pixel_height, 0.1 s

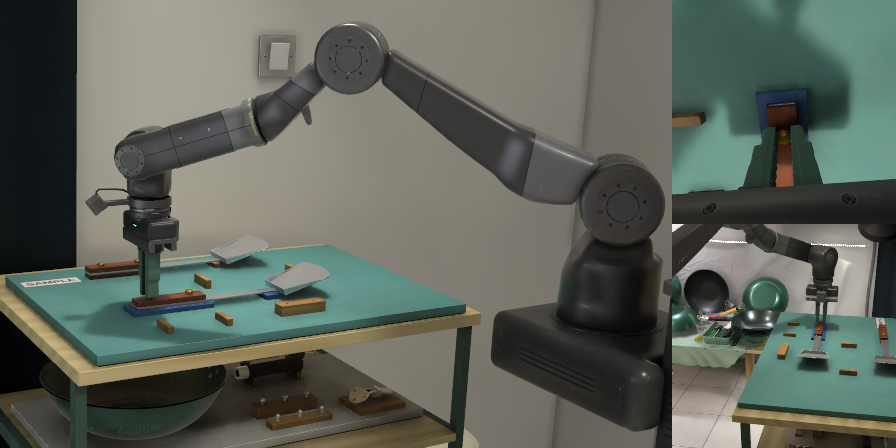R -276 509 1741, 1 100 -1, -53 1 85, 11. Base. Camera 565, 1 22 98, 100 -5 0

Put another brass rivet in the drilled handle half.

R148289054500500500489 B500500500
